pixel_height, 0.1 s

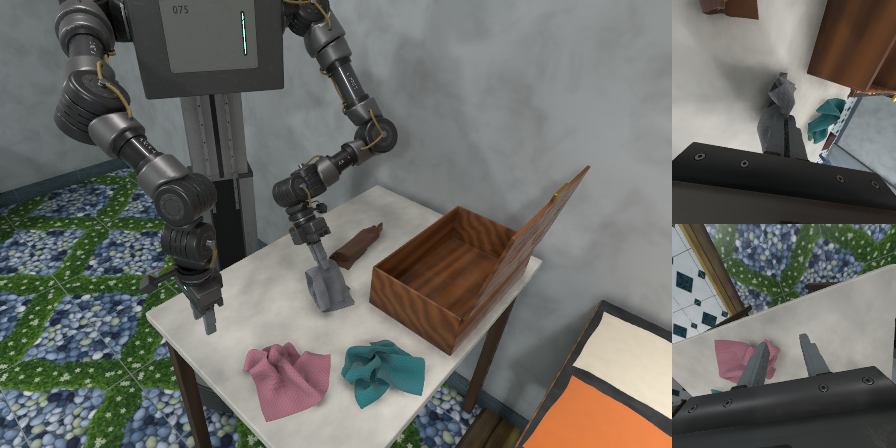R -246 680 617, 0 100 -1, -65 0 76, 43. L -5 729 864, 43 80 -41, 58 -59 -56, 3. Base. Camera 822, 2 57 82, 100 -4 0

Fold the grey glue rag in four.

R203320142 L317265076498500497502 B500500500
